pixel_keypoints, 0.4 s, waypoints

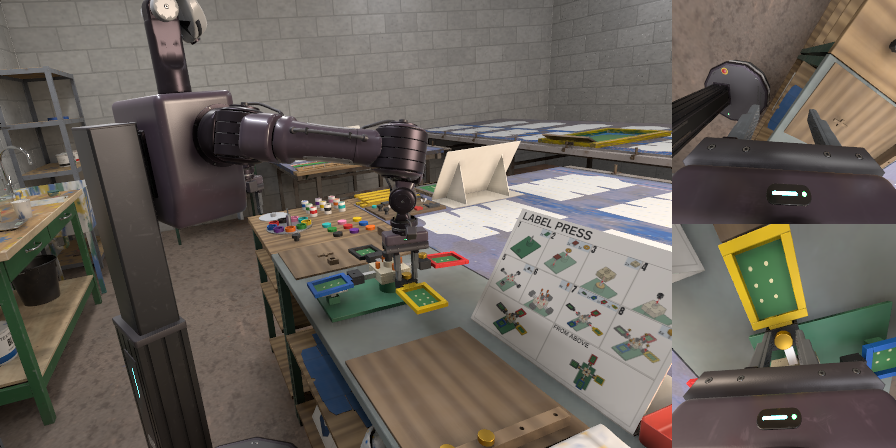R 186 133 1122, 9 95 29, -99 13 -10, 33. L -292 -38 1450, 9 95 29, 70 -27 66, 70. Base. Camera 575, -9 -95 -29

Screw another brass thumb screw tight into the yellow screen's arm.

R567509500573567517565580483 L409431500426476502402488497 B500500500
